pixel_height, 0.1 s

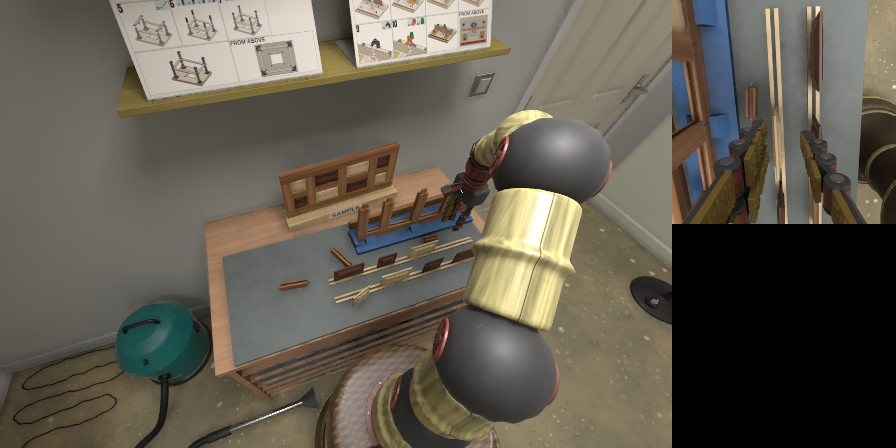R 381 729 577, 1 100 1, 32 1 -95, 31. Camera 945, 0 79 61, 100 0 0

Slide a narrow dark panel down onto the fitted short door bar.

R445238176499500500500
